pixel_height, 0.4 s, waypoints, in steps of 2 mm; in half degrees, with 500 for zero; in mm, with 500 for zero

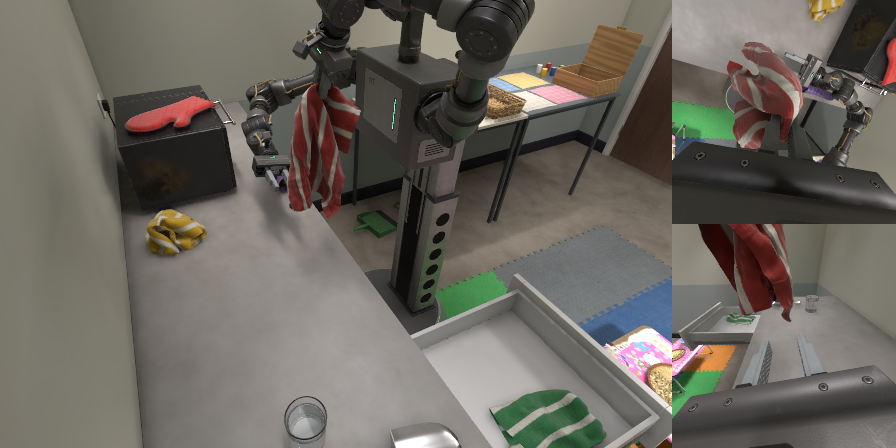R -150 630 957, 42 17 -89, -87 -21 -45, 36. L -35 331 901, -21 93 31, -52 -37 77, 12. Camera 1739, 0 63 78, 100 0 0

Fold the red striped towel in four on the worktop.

R287192559498500504500 L319089704500500501496
